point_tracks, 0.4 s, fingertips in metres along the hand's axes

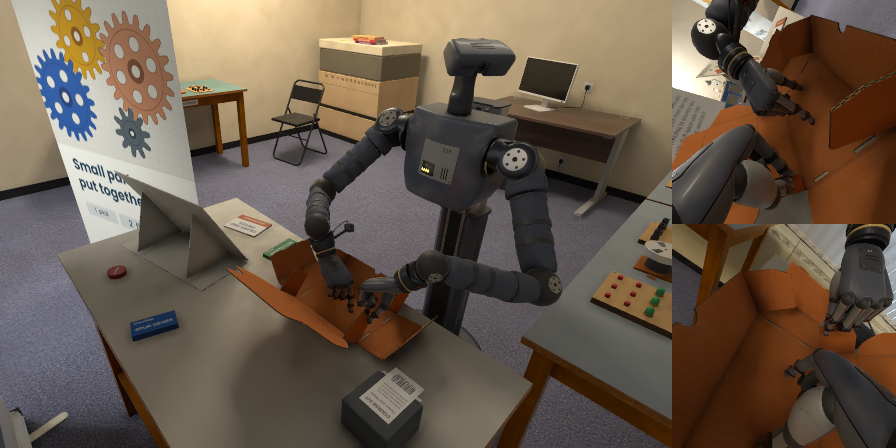R 13 215 1137, -4 87 48, 58 41 -70, 59, tips 15 -4 125, 16 95 127, 7 45 63, -10 43 56, -22 42 51. L 81 234 1000, -34 92 20, 76 39 -52, 0, tips 13 -39 124, 17 -51 125, 7 -44 65, -10 -41 58, -21 -40 53. Base. Camera 1559, 3 -87 -49
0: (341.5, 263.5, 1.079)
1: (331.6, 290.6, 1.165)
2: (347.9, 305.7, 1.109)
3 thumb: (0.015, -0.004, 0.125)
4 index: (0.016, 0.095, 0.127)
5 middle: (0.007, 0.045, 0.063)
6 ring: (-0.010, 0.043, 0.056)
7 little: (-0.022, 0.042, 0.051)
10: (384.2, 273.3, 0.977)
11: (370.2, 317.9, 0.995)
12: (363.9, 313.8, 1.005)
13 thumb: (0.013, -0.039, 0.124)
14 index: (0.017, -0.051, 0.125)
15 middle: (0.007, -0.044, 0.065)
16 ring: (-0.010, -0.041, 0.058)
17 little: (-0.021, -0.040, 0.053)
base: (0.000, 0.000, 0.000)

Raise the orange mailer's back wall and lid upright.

0: (340.6, 264.0, 1.080)
1: (332.5, 292.1, 1.161)
2: (345.1, 304.1, 1.118)
3 thumb: (0.015, 0.008, 0.127)
4 index: (0.015, 0.087, 0.128)
5 middle: (0.007, 0.044, 0.063)
6 ring: (-0.011, 0.043, 0.056)
7 little: (-0.021, 0.041, 0.052)
10: (387.0, 280.2, 0.999)
11: (374.7, 323.4, 1.021)
12: (368.4, 319.5, 1.032)
13 thumb: (0.018, -0.061, 0.115)
14 index: (0.022, -0.027, 0.114)
15 middle: (0.007, -0.045, 0.063)
16 ring: (-0.011, -0.043, 0.056)
17 little: (-0.021, -0.042, 0.051)
